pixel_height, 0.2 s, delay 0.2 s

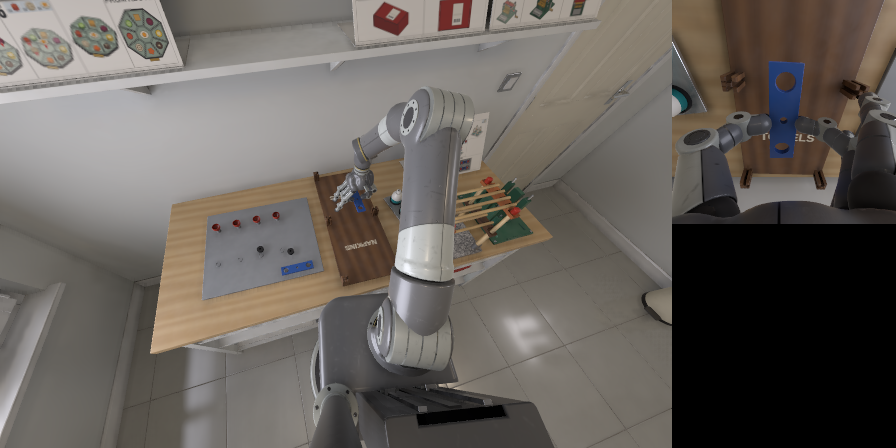R 95 795 647, -2 100 -1, -96 -3 -27, 28, tips 0 -27 158, 30 102 174, 0 24 160, -30 95 176. Base. Head -5 57. Camera 923, 0 84 54, 100 0 0

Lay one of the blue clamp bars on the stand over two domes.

R376191129500559500485t500510495i500500500m500483492r500500500 B500500500 E500500
